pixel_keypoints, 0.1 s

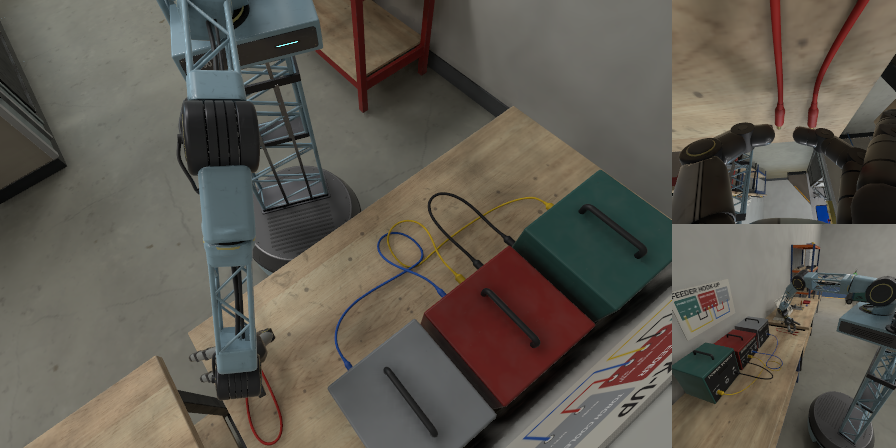R -244 319 1052, -19 6 98, -89 42 -20, 21, tips 0 -24 158, 30 123 158, 0 21 160, -30 125 157. Base. Camera 1952, -11 -46 -88

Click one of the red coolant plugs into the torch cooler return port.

R410694512415672509405682510t500500500i500502498m500500500r500500500
